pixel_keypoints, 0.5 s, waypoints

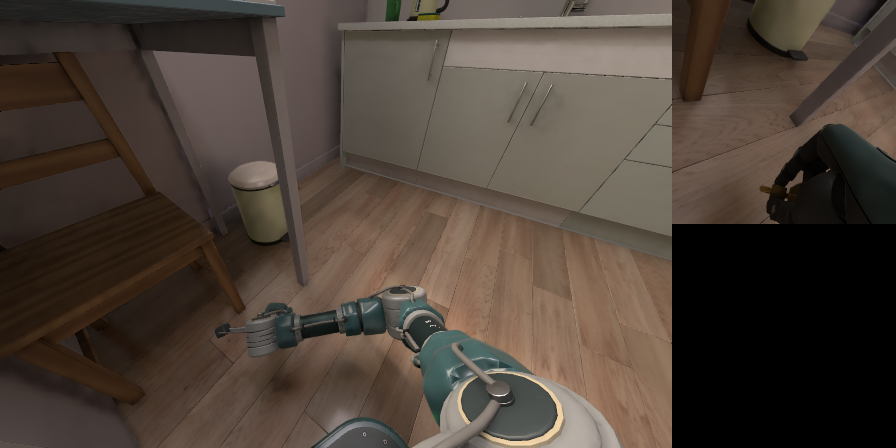R -190 325 700, -7 76 65, -1 -65 76, 3, tips 15 33 124, 16 58 125, 7 44 64, -10 42 57, -22 41 52. Base. Head -30 40. Camera 856, 0 -77 -64

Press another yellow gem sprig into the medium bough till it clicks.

R428615378441652398440645389t502514495i502487496m500500499r500500500l500501499 B500500500
